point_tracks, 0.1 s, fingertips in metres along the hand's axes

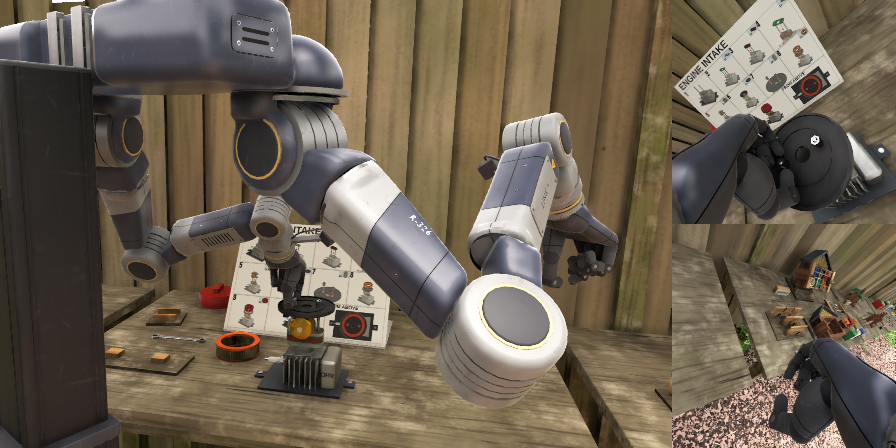R 333 94 765, -3 98 18, 86 -7 51, 11, tips 17 29 107, 18 66 108, 6 44 74, -10 40 66, -21 39 59. L -88 169 1091, -3 98 19, -17 18 -97, 10, tips 18 -29 106, 18 -65 108, 6 -43 74, -10 -40 66, -21 -39 60. Base. Camera 533, 3 -98 -18
0: (574.4, 205.9, 0.744)
1: (558.1, 289.2, 0.758)
2: (571.6, 286.4, 0.773)
3 thumb: (0.017, 0.029, 0.107)
4 index: (0.018, 0.066, 0.108)
5 middle: (0.006, 0.044, 0.074)
6 ring: (-0.010, 0.040, 0.066)
7 little: (-0.021, 0.039, 0.059)
10: (293.1, 248.3, 1.069)
11: (290.5, 307.2, 1.077)
12: (294.0, 302.5, 1.106)
13 thumb: (0.018, -0.029, 0.106)
14 index: (0.018, -0.065, 0.108)
15 middle: (0.006, -0.043, 0.074)
16 ring: (-0.010, -0.040, 0.066)
17 little: (-0.021, -0.039, 0.060)
base: (0.000, 0.000, 0.000)

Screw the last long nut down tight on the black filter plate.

0: (574.7, 206.1, 0.744)
1: (558.4, 289.4, 0.757)
2: (571.9, 286.7, 0.773)
3 thumb: (0.017, 0.028, 0.107)
4 index: (0.018, 0.065, 0.108)
10: (293.4, 248.5, 1.069)
11: (290.8, 307.1, 1.078)
12: (294.0, 303.0, 1.104)
13 thumb: (0.018, -0.033, 0.106)
14 index: (0.018, -0.061, 0.108)
16 ring: (-0.010, -0.040, 0.065)
